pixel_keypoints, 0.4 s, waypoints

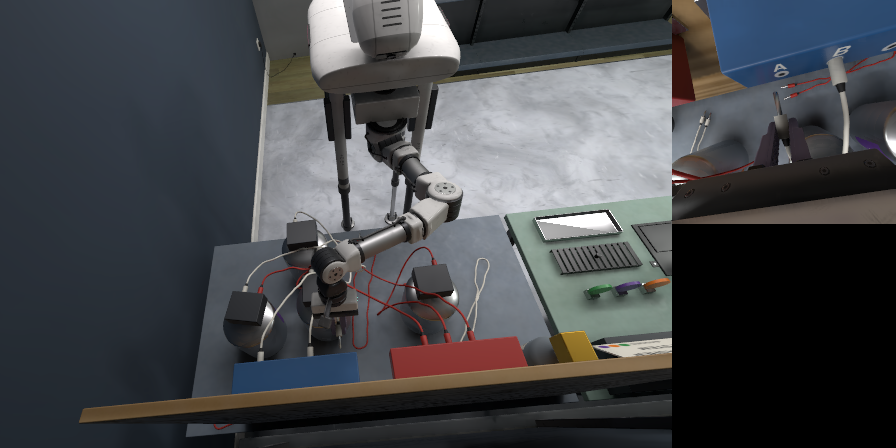R 7 276 829, 11 82 56, -99 10 4, 15. Base. Camera 1910, -9 -53 -84

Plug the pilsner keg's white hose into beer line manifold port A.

R494612495502659495495659494 B499500500
